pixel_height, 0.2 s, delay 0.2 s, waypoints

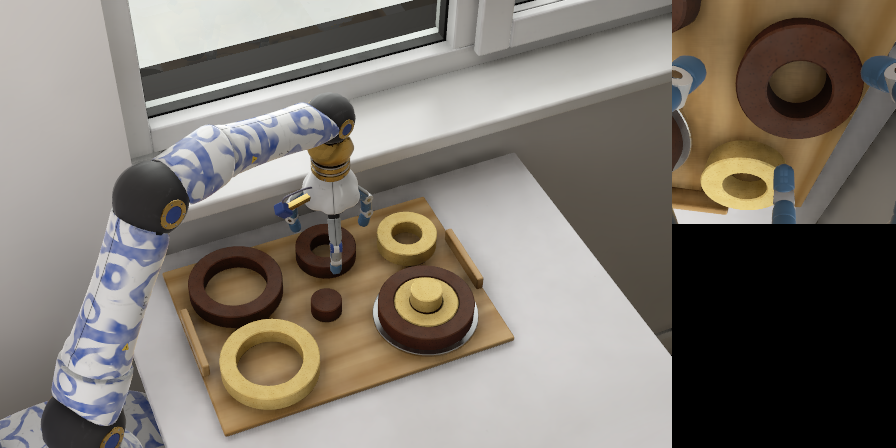R -16 1313 1231, 0 100 1, -11 -1 99, 110, tips 0 -63 147, 54 31 147, -54 31 147. Base. Camera 1379, -1 72 69, 100 1 0

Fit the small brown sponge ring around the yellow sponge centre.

R326234064500500500501t500500500i500500500m500500500 B500500500
